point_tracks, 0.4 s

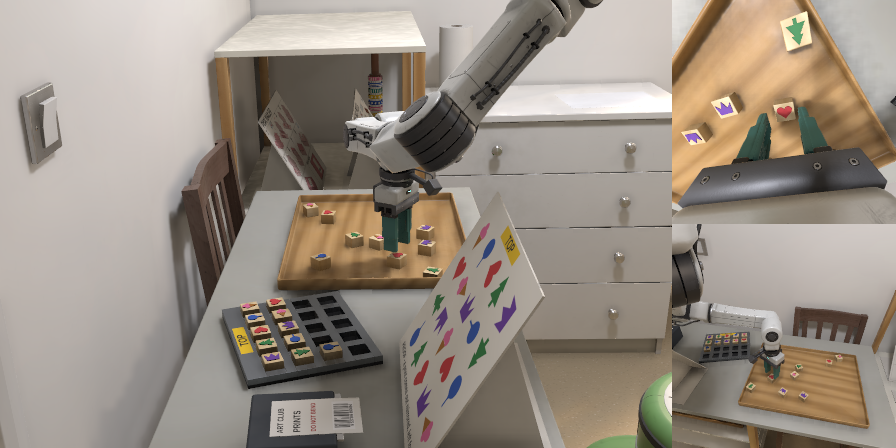R 122 34 1588, 3 93 36, -55 31 -78, 40. Base. Camera 660, -3 -93 -36
0: (396.0, 182.7, 1.545)
1: (403.3, 235.1, 1.611)
2: (388.6, 245.0, 1.564)
base: (0.000, 0.000, 0.000)

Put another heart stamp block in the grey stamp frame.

0: (395.6, 195.5, 1.553)
1: (402.9, 247.1, 1.619)
2: (388.3, 257.3, 1.572)
